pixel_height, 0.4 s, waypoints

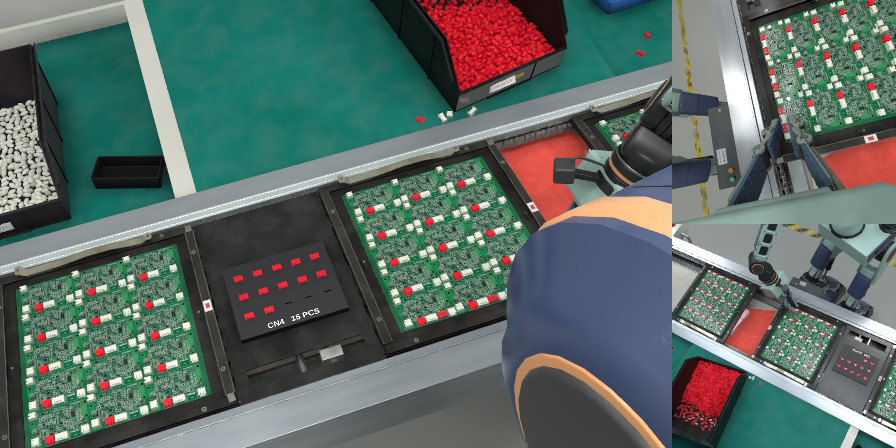R 236 839 570, -40 91 -13, -30 0 95, 17. Base. Camera 898, -4 78 62, 100 6 0

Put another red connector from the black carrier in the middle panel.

R546272061500500500501
